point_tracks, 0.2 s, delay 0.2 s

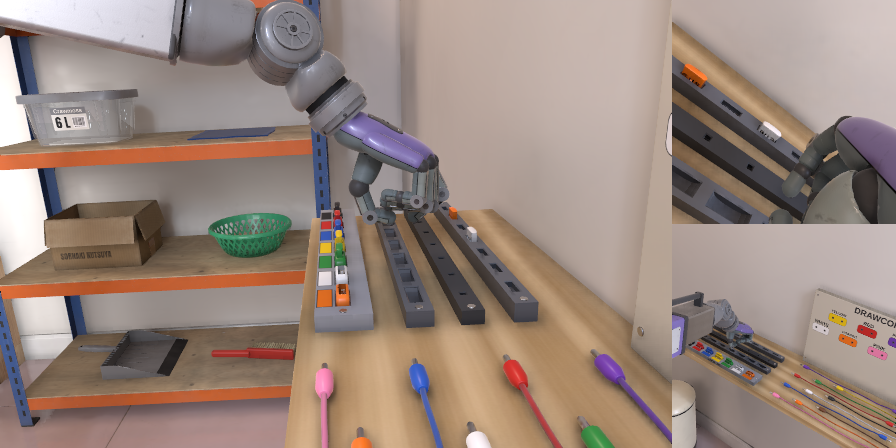R 73 4 583, 7 96 27, 100 -5 -7, 0, tips 18 34 104, 19 62 105, 6 36 86, -9 31 78, -18 32 70. Base. Camera 212, -5 -96 -28
0: (397.3, 117.2, 0.550)
1: (391.9, 227.2, 0.584)
2: (410.0, 226.4, 0.582)
3: (0.018, 0.034, 0.104)
4: (0.019, 0.062, 0.105)
5: (0.006, 0.036, 0.086)
6: (-0.009, 0.031, 0.078)
7: (-0.018, 0.032, 0.070)
base: (0.000, 0.000, 0.000)

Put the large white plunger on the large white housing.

0: (465.0, 120.1, 0.574)
1: (456.3, 225.6, 0.608)
2: (473.9, 224.7, 0.607)
3: (0.018, 0.035, 0.104)
5: (0.006, 0.036, 0.087)
6: (-0.009, 0.031, 0.077)
